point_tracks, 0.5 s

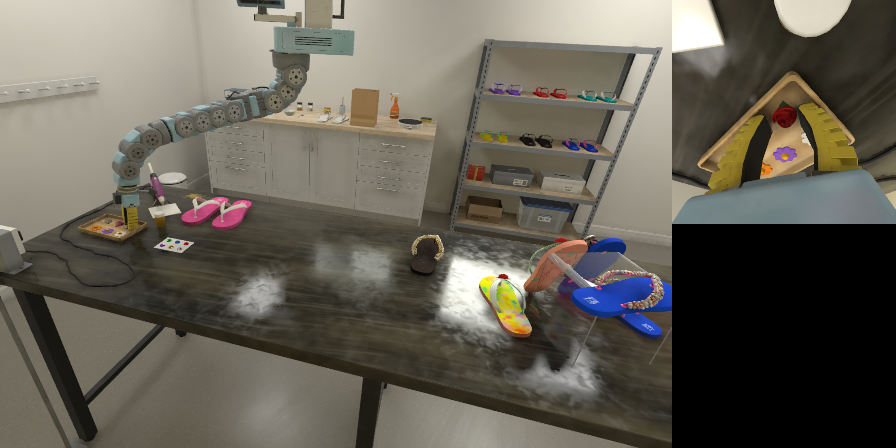R -774 5 1387, -14 91 38, 66 37 -65, 36. Base. Camera 1589, 4 -89 -46
0: (127.1, 194.2, 1.341)
1: (127.4, 221.5, 1.405)
2: (131.8, 227.1, 1.368)
base: (0.000, 0.000, 0.000)

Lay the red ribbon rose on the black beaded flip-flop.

0: (127.0, 194.3, 1.341)
1: (128.1, 222.7, 1.398)
2: (130.8, 226.1, 1.375)
